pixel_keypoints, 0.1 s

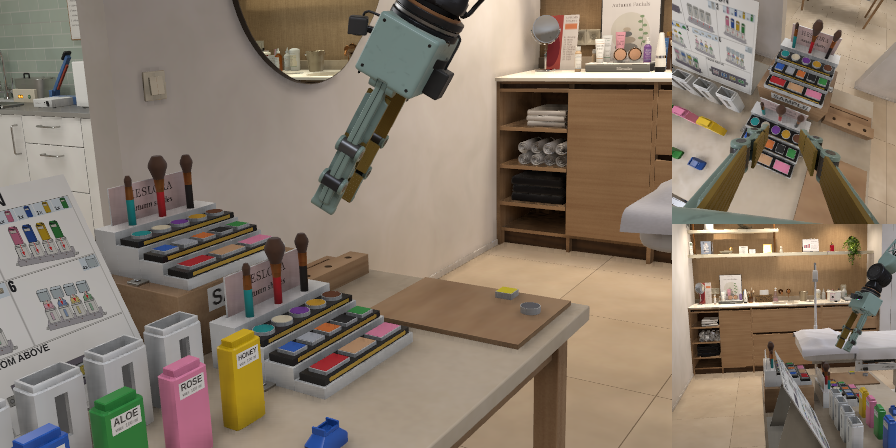R 5 -49 1096, -43 81 40, 36 -25 90, 60. Camera 455, -5 -97 -25

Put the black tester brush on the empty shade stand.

done
